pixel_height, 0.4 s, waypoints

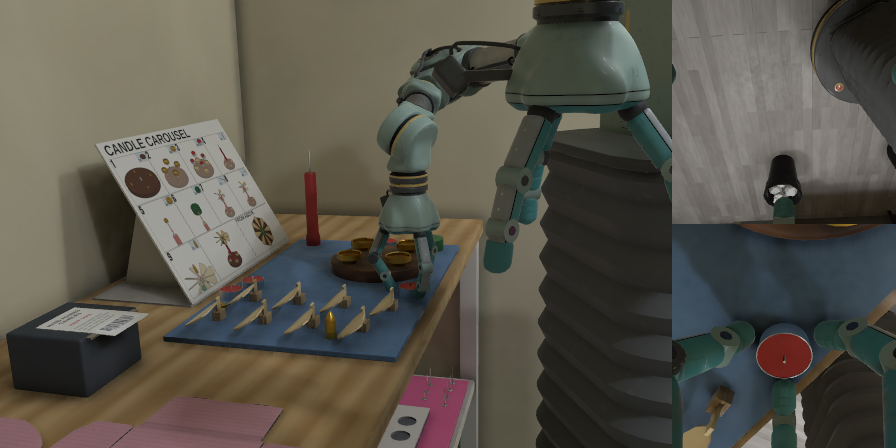R 104 362 1112, 0 100 0, 98 0 -20, 47, tips 0 -31 147, 27 16 146, -28 16 146. L 168 134 522, 0 100 0, -15 0 99, 142, tips 0 82 147, 71 -41 147, -71 -41 147. Base. Camera 389, -1 23 97, 100 4 0

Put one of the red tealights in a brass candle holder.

R409283027501500500488t500508500i494497500m504497500 L569230255 B500500501
